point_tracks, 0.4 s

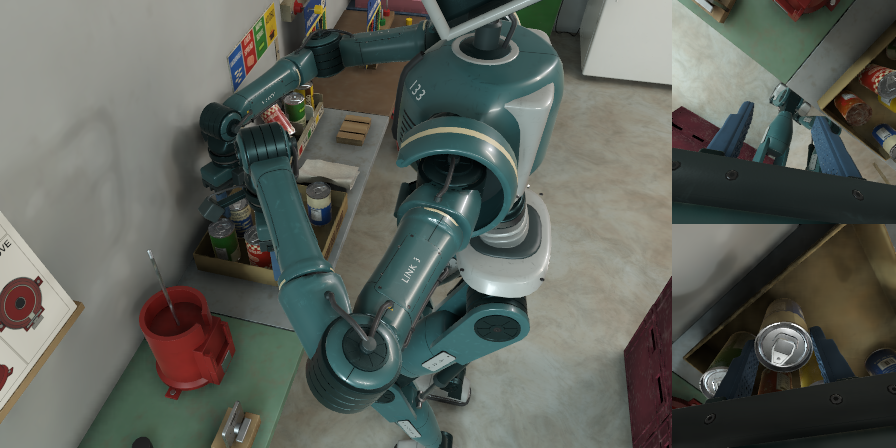R -211 -44 1186, 2 71 71, 65 -55 52, 53. L -90 49 867, 2 70 71, -17 -70 70, 61. Base. Camera 1692, -3 -70 -71
0: (227.2, 158.2, 1.101)
1: (223.1, 211.6, 1.167)
2: (248.7, 193.5, 1.206)
10: (269.5, 198.0, 0.781)
11: (275.0, 236.0, 0.895)
12: (279.9, 274.5, 0.838)
base: (0.000, 0.000, 0.000)

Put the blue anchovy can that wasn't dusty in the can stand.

0: (225.5, 142.1, 1.081)
1: (223.7, 196.3, 1.149)
2: (245.4, 180.7, 1.182)
10: (269.4, 198.0, 0.781)
11: (274.9, 236.0, 0.895)
12: (279.9, 274.5, 0.838)
base: (0.000, 0.000, 0.001)
